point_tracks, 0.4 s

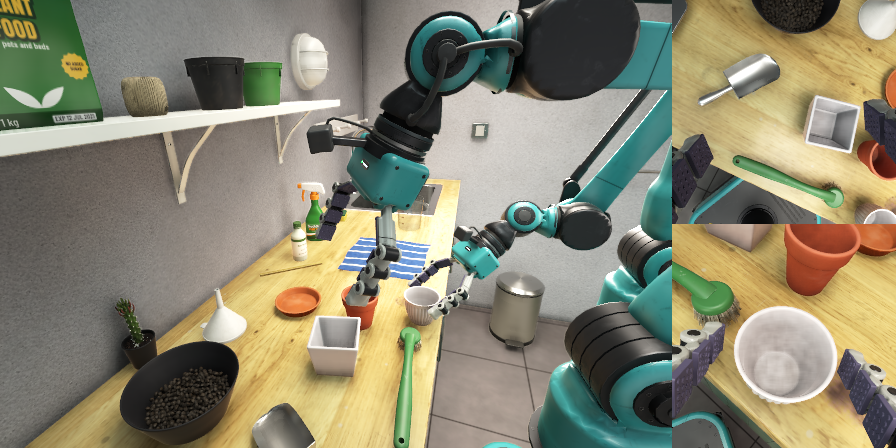R 187 157 704, -75 66 11, -17 -35 92, 93. L 1 54 417, -39 83 41, -31 -53 79, 116. Camera 470, -5 -93 -37
0: (467.3, 260.7, 0.691)
1: (434.6, 312.9, 0.652)
2: (412.5, 283.0, 0.756)
10: (377.4, 182.4, 0.368)
11: (321.0, 235.5, 0.470)
12: (354.8, 305.1, 0.363)

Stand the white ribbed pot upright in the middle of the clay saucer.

0: (466.9, 260.6, 0.692)
1: (431.8, 309.3, 0.664)
2: (414.3, 285.7, 0.747)
